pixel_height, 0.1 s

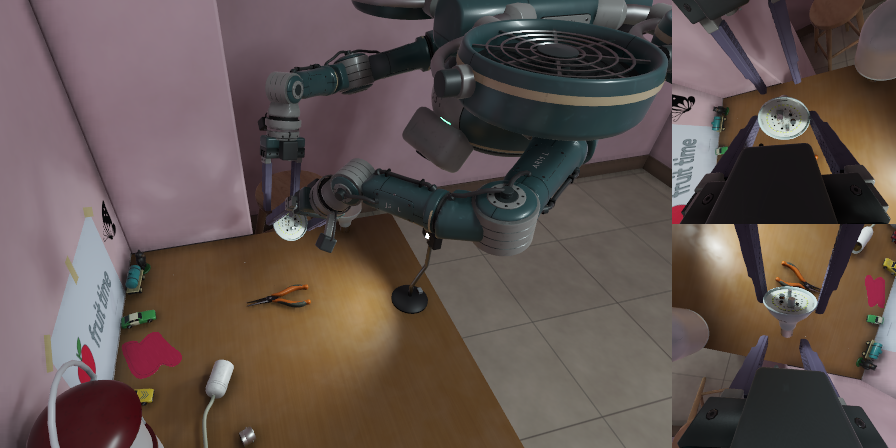R -114 552 730, -7 93 -35, -88 -23 -42, 46. L -88 552 668, -51 73 45, 86 42 28, 72. Camera 678, 0 64 77, 100 0 0

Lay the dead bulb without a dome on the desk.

R282195141500500500500 L290232120508485502490
